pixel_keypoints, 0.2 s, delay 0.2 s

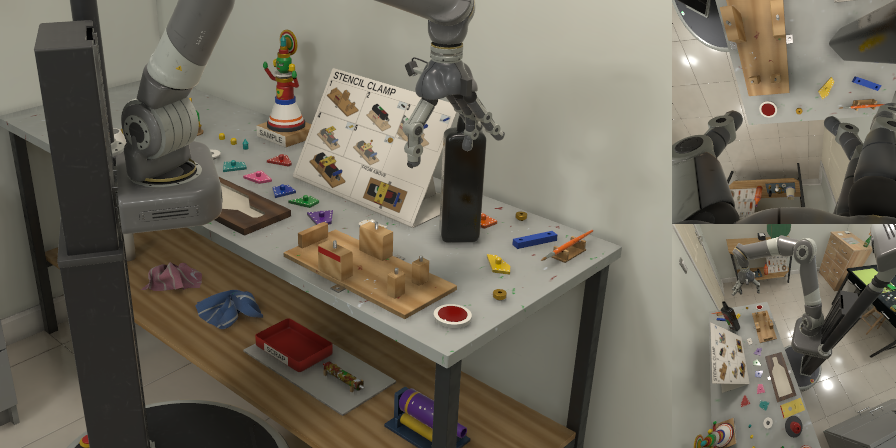R 204 -146 1735, 1 90 44, 81 -26 52, 114, tips 0 -70 176, 30 122 160, 0 67 178, -30 122 160. Base. Camera 950, -1 -89 -45

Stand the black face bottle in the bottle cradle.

R622277530587370539650357520t500499500i500503497m500500500r500503497
